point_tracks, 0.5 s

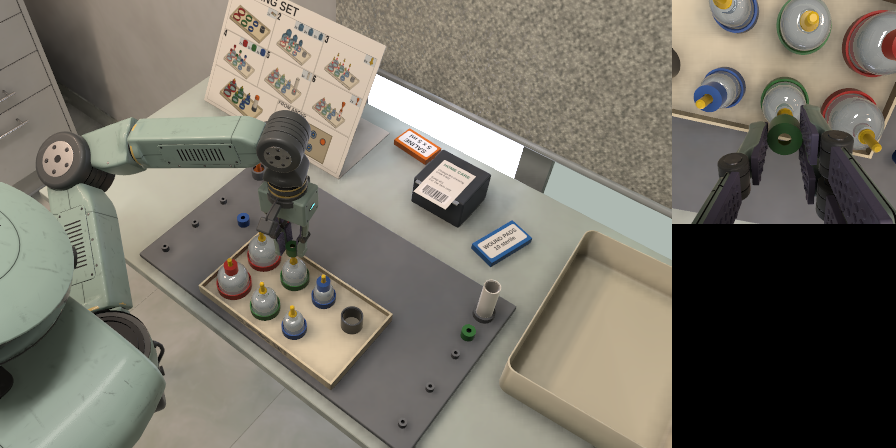R -76 35 1150, 0 64 77, -90 -33 28, 23. Base. Camera 1044, 0 -64 -77
0: (287.8, 197.3, 1.057)
1: (302.4, 247.0, 1.144)
2: (280.9, 238.6, 1.156)
base: (0.000, 0.000, 0.000)

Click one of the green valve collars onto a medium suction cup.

0: (288.0, 202.9, 1.067)
1: (299.9, 250.8, 1.155)
2: (283.4, 244.4, 1.164)
